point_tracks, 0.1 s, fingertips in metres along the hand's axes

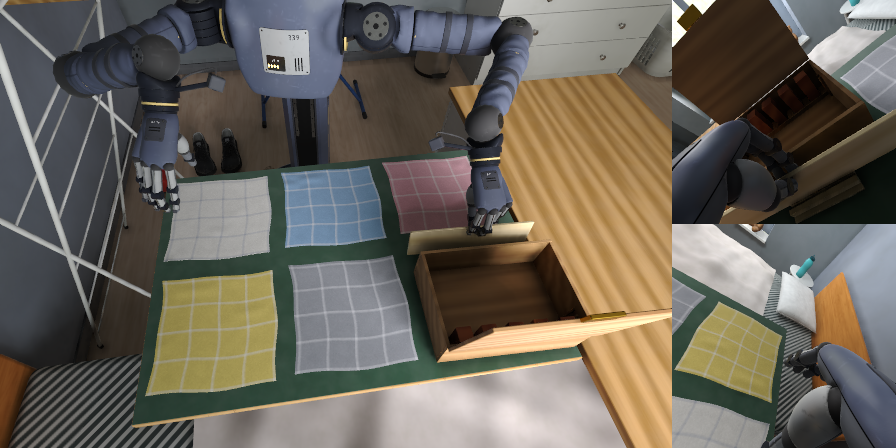R -297 -79 739, -1 58 82, -10 81 -58, 96, tips 15 -12 123, 21 106 124, 4 106 125, -13 107 122, -28 104 102. L 303 7 845, 2 71 71, -12 -70 70, 0, tips 15 -39 125, 24 -54 126, 6 -55 125, -10 -40 58, -21 -40 53. Base. Camera 799, 0 -58 -82
0: (158.3, 134.3, 0.641)
1: (190.9, 160.5, 0.772)
2: (171.0, 205.6, 0.705)
3 thumb: (0.015, -0.012, 0.123)
4 index: (0.021, 0.106, 0.124)
5 middle: (0.004, 0.106, 0.125)
6 ring: (-0.013, 0.107, 0.122)
7 little: (-0.028, 0.104, 0.102)
10: (486.3, 183.6, 0.760)
11: (470.4, 222.8, 0.852)
12: (473.8, 229.3, 0.837)
13 thumb: (0.015, -0.039, 0.125)
14 index: (0.024, -0.054, 0.126)
15 middle: (0.006, -0.055, 0.125)
16 ring: (-0.010, -0.040, 0.058)
17 little: (-0.021, -0.040, 0.053)
base: (0.000, 0.000, 0.000)

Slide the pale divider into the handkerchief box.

0: (158.4, 134.4, 0.641)
1: (190.8, 160.5, 0.772)
2: (170.9, 205.6, 0.705)
10: (492.4, 176.4, 0.736)
11: (474.8, 216.5, 0.829)
12: (478.3, 223.1, 0.816)
13 thumb: (0.018, -0.064, 0.114)
14 index: (0.021, -0.042, 0.120)
15 middle: (0.005, -0.044, 0.119)
16 ring: (-0.010, -0.041, 0.056)
17 little: (-0.021, -0.041, 0.052)
